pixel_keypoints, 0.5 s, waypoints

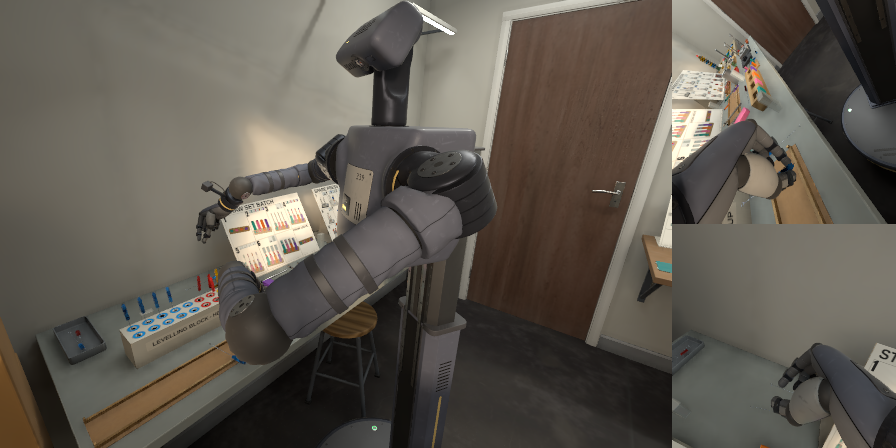R -449 47 1033, -28 96 -2, -77 -21 60, 5, tips 15 32 125, 15 61 125, 7 43 74, -10 40 66, -21 39 59. L -184 279 858, -15 90 41, -66 22 -72, 0, tips 15 -35 125, 16 -57 126, 6 -43 72, -10 -41 63, -22 -39 58. Base. Camera 603, 1 -95 -32

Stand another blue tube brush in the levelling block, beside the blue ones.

R376468500369521497363517503t500500500i500500500m500500500r500500500l500500500 L436566461416619451422620447t500498500i500503499m500500500r500500500l500500501 B500500500
